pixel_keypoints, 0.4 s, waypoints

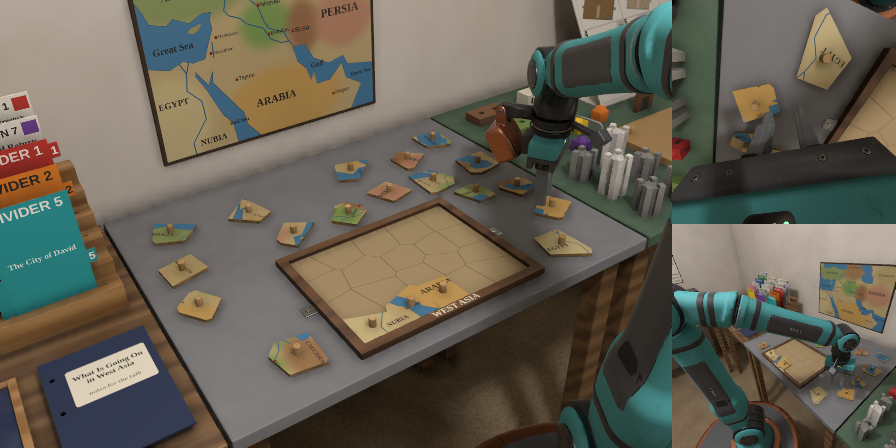R 366 -54 1220, 5 84 54, -47 50 -73, 28. Camera 702, -6 -83 -55

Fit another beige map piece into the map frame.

R726357527721438525714457526
